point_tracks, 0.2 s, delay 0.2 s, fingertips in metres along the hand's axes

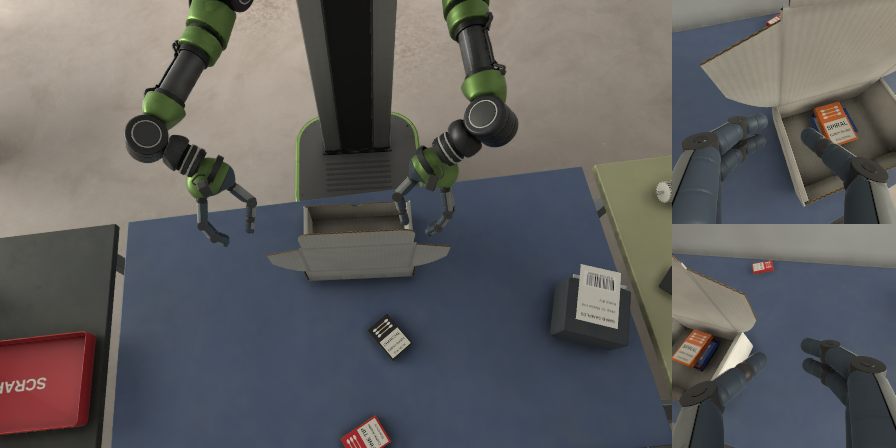R -197 15 921, 35 87 33, -91 40 -8, 35, tips 0 -26 145, 12 26 147, -12 26 146. L 163 -3 924, -17 87 47, -93 -30 21, 35, tips 0 26 145, 12 -25 146, -12 -26 146. Base. Camera 1016, -8 -37 -92
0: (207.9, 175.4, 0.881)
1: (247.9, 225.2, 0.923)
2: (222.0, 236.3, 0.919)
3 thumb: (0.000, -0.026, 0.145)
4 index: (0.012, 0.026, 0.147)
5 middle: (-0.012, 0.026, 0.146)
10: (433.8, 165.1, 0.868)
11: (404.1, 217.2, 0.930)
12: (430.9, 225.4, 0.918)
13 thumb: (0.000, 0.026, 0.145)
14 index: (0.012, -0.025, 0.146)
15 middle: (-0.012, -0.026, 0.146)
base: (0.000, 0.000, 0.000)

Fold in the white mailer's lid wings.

0: (222.4, 185.8, 0.867)
1: (267.7, 231.8, 0.908)
2: (243.2, 246.4, 0.900)
3 thumb: (0.000, -0.027, 0.146)
4 index: (0.012, 0.025, 0.147)
5 middle: (-0.012, 0.025, 0.147)
10: (488.7, 171.1, 0.838)
11: (446.4, 222.9, 0.887)
12: (473.5, 235.6, 0.874)
13 thumb: (0.000, 0.026, 0.146)
14 index: (0.012, -0.025, 0.147)
15 middle: (-0.012, -0.025, 0.146)
